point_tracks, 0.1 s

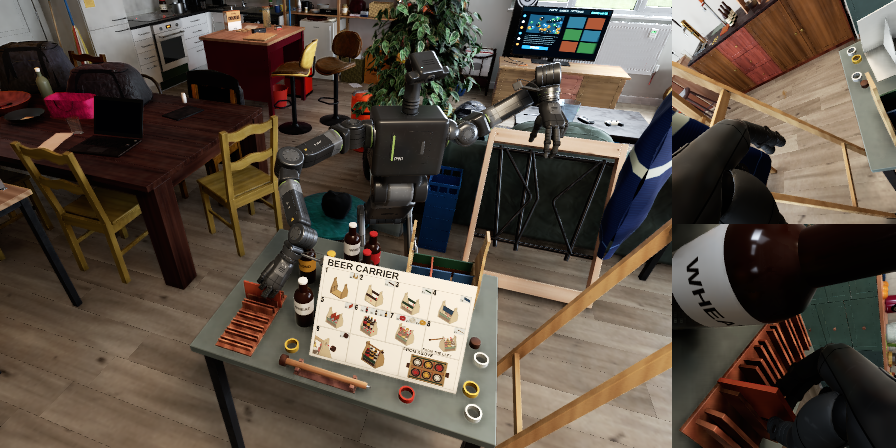R -216 215 1271, -48 51 71, -32 65 -68, 9, tips 15 35 124, 24 59 126, 6 59 125, -10 40 66, -22 39 60. L 661 -251 1273, -1 81 59, -6 -58 81, 96, tips 15 12 123, 24 -105 124, 6 -106 125, -10 -40 66, -21 -39 60. Base. Camera 993, 1 -81 -59
0: (282.5, 273.7, 1.185)
1: (270.3, 285.8, 1.281)
2: (266.3, 292.8, 1.261)
3: (0.015, 0.035, 0.124)
4: (0.024, 0.059, 0.126)
5: (0.006, 0.059, 0.125)
6: (-0.010, 0.040, 0.066)
7: (-0.022, 0.039, 0.060)
10: (551.2, 109.2, 1.203)
11: (530.6, 138.1, 1.320)
12: (547.8, 153.3, 1.226)
13: (0.015, 0.012, 0.123)
14: (0.024, -0.105, 0.124)
15: (0.006, -0.106, 0.125)
16: (-0.010, -0.040, 0.066)
17: (-0.021, -0.039, 0.060)
base: (0.000, 0.000, 0.000)

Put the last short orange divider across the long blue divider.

0: (282.5, 273.7, 1.185)
1: (269.8, 286.7, 1.278)
2: (266.8, 291.9, 1.263)
3: (0.015, 0.038, 0.124)
4: (0.024, 0.053, 0.126)
5: (0.006, 0.054, 0.125)
7: (-0.021, 0.039, 0.060)
10: (551.2, 109.2, 1.203)
11: (530.6, 138.2, 1.320)
12: (547.8, 153.4, 1.226)
14: (0.023, -0.106, 0.124)
16: (-0.010, -0.041, 0.066)
17: (-0.021, -0.039, 0.059)
